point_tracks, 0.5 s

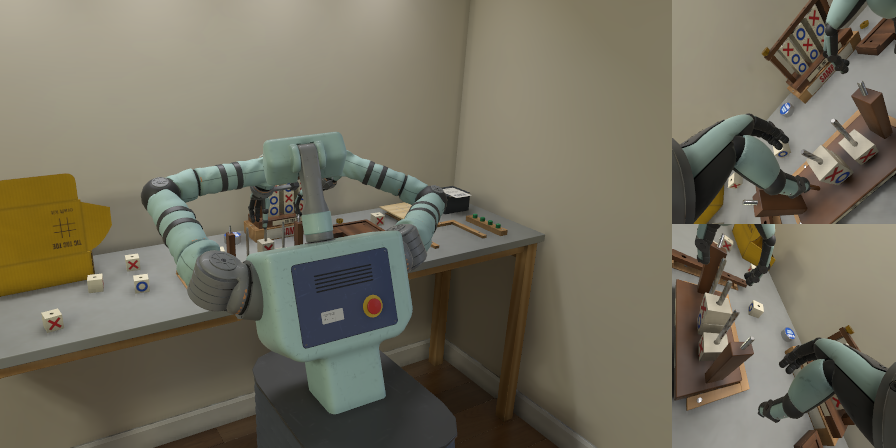R -85 -27 1781, -2 94 33, -91 -16 39, 52, tips 12 7 105, 18 71 106, 3 72 105. L -217 -7 1664, -2 94 33, 48 30 -82, 52, tips 13 -7 105, 18 -72 106, 4 -72 106. Base. Camera 1526, 2 -94 -34
0: (307.6, 176.2, 1.741)
1: (317.8, 216.0, 1.767)
2: (297.0, 212.4, 1.795)
3: (0.012, 0.007, 0.105)
4: (0.018, 0.071, 0.106)
5: (0.003, 0.072, 0.105)
10: (258.4, 180.1, 1.625)
11: (264.1, 224.4, 1.635)
12: (254.7, 217.0, 1.694)
13: (0.013, -0.007, 0.105)
14: (0.018, -0.072, 0.106)
15: (0.004, -0.072, 0.106)
base: (0.000, 0.000, 0.000)

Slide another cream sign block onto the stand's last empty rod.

0: (269.4, 180.4, 1.771)
1: (277.6, 220.4, 1.789)
2: (262.6, 214.7, 1.836)
5: (0.004, 0.072, 0.105)
10: (221.8, 191.3, 1.575)
11: (227.5, 237.1, 1.585)
12: (220.0, 228.7, 1.646)
